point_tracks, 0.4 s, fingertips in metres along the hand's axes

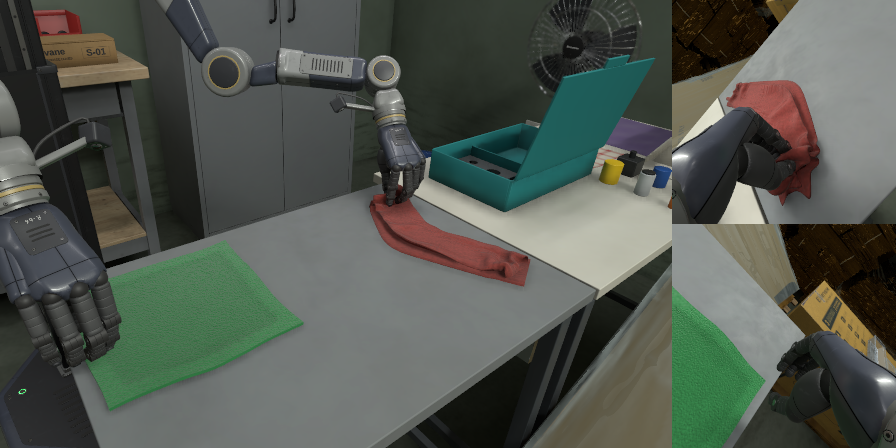R -255 111 496, -4 87 49, 77 34 -54, 30, tips 15 24 124, 21 69 125, 4 69 125, -12 70 122, -28 72 109. L 109 -52 949, -3 87 50, -35 -48 81, 0, tips 15 -36 124, 21 -52 126, 2 -50 124, -13 -47 122, -27 -49 109. Base. Camera 1262, 3 -87 -49
0: (60.2, 230.8, 0.437)
1: (77.0, 319.8, 0.509)
2: (100.4, 342.2, 0.482)
3 thumb: (0.015, 0.024, 0.124)
4 index: (0.021, 0.069, 0.125)
5 middle: (0.004, 0.069, 0.125)
6 ring: (-0.012, 0.070, 0.122)
7 little: (-0.028, 0.072, 0.109)
10: (395.8, 138.8, 0.889)
11: (387.8, 194.6, 0.957)
12: (392.2, 199.0, 0.941)
13 thumb: (0.015, -0.036, 0.124)
14 index: (0.021, -0.052, 0.126)
15 middle: (0.002, -0.050, 0.124)
16 ring: (-0.013, -0.047, 0.122)
17 little: (-0.027, -0.049, 0.109)
base: (0.000, 0.000, 0.000)

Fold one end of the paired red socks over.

0: (60.4, 230.6, 0.437)
1: (77.2, 319.7, 0.509)
2: (100.5, 342.0, 0.483)
10: (389.7, 114.2, 0.836)
11: (381.3, 175.3, 0.903)
12: (387.0, 179.4, 0.887)
13 thumb: (0.021, -0.079, 0.101)
14 index: (0.018, -0.025, 0.112)
15 middle: (0.005, -0.038, 0.119)
